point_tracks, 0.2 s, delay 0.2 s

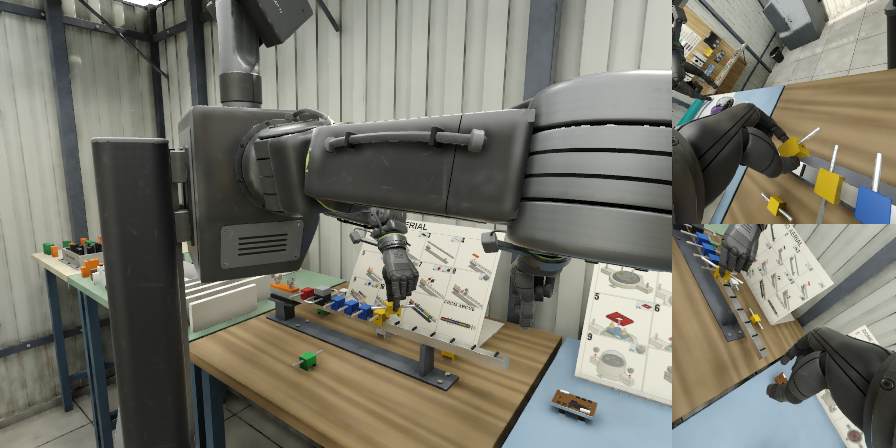R 285 140 600, 0 99 17, 25 -16 95, 19, tips 13 17 105, 12 62 105, 5 36 62, -8 34 55, -18 33 50. L 123 171 829, 0 99 17, -20 -17 97, 11, tips 13 -22 104, 14 -53 105, 6 -38 53, -8 -35 47, -18 -35 43. Base. Camera 454, -1 -99 -17
0: (526.5, 237.6, 0.580)
1: (523.0, 319.0, 0.582)
2: (517.9, 309.2, 0.619)
3: (0.013, 0.017, 0.105)
4: (0.012, 0.062, 0.105)
5: (0.005, 0.036, 0.062)
6: (-0.008, 0.034, 0.055)
7: (-0.018, 0.033, 0.050)
10: (394.5, 248.4, 0.809)
11: (390.5, 300.8, 0.844)
12: (395.5, 306.1, 0.814)
13: (0.013, -0.022, 0.104)
14: (0.014, -0.053, 0.105)
15: (0.006, -0.038, 0.053)
16: (-0.008, -0.035, 0.047)
17: (-0.018, -0.035, 0.043)
base: (0.000, 0.000, 0.000)

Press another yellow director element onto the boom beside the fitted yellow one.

0: (526.4, 237.4, 0.580)
1: (522.8, 318.8, 0.582)
2: (517.7, 309.0, 0.619)
3: (0.012, 0.018, 0.104)
4: (0.012, 0.061, 0.105)
5: (0.005, 0.037, 0.062)
7: (-0.018, 0.033, 0.049)
10: (397.1, 246.9, 0.818)
11: (392.6, 299.9, 0.846)
12: (399.2, 302.7, 0.830)
13: (0.016, -0.041, 0.098)
14: (0.016, -0.036, 0.099)
15: (0.006, -0.037, 0.053)
16: (-0.009, -0.035, 0.047)
